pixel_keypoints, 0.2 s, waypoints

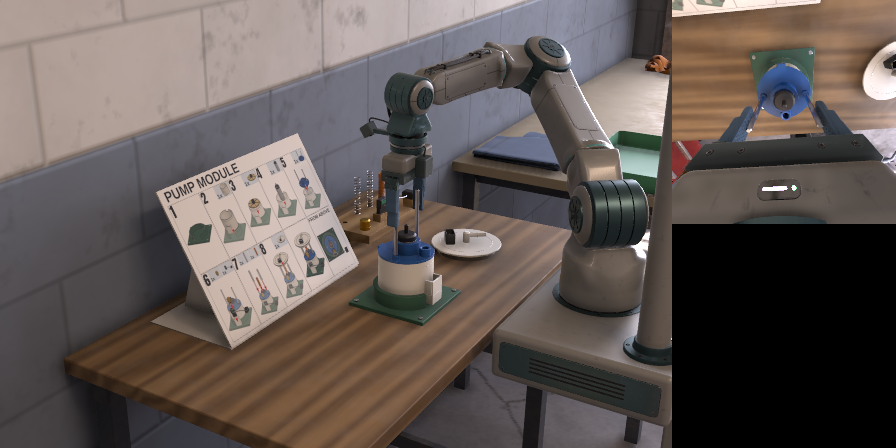R 130 -23 1733, 0 92 38, 53 -32 78, 89. Base. Camera 808, -1 -93 -37

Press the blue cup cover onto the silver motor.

R569389501551497497584465504 B500500500
